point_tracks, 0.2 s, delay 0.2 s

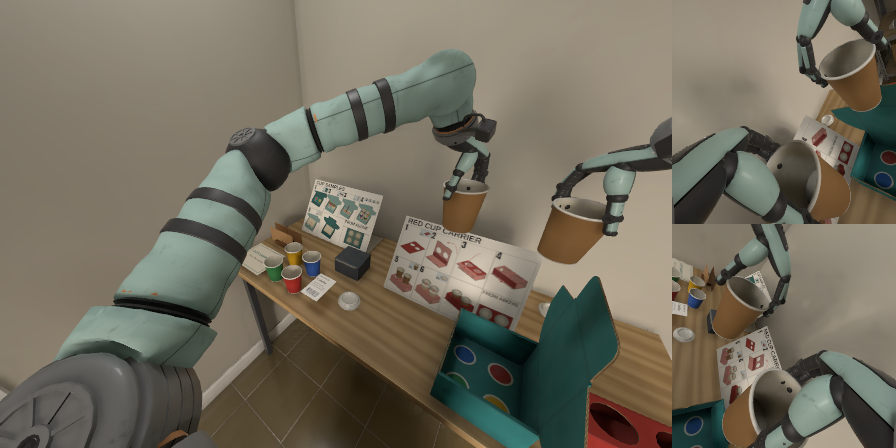R 379 -17 348, 2 86 51, 0 -51 86, 67, tips 13 -6 105, 17 75 106, 3 74 105. L 249 -66 437, 3 86 51, -87 27 -40, 69, tips 12 6 104, 17 -79 106, 4 -72 106. Base. Head 34 29. Camera 1491, -2 -86 -51
0: (629.6, 128.8, 0.286)
1: (608.9, 226.7, 0.310)
2: (555.7, 199.9, 0.385)
3: (0.013, -0.006, 0.105)
4: (0.017, 0.075, 0.106)
5: (0.003, 0.074, 0.105)
10: (481.5, 121.9, 0.376)
11: (447.3, 193.9, 0.419)
12: (476.8, 184.5, 0.455)
13: (0.012, 0.006, 0.104)
14: (0.017, -0.079, 0.106)
15: (0.004, -0.072, 0.106)
base: (0.000, 0.000, 0.000)
head: (0.597, 0.500)

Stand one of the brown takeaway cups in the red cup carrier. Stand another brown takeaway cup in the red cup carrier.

0: (630.5, 129.1, 0.286)
1: (603.9, 224.1, 0.317)
2: (560.0, 202.0, 0.379)
3: (0.012, 0.005, 0.107)
4: (0.017, 0.070, 0.107)
5: (0.004, 0.066, 0.104)
10: (482.2, 122.0, 0.376)
11: (450.5, 193.1, 0.422)
12: (475.0, 185.3, 0.452)
13: (0.013, -0.005, 0.106)
14: (0.017, -0.077, 0.107)
15: (0.004, -0.064, 0.104)
base: (-0.009, -0.127, 0.096)
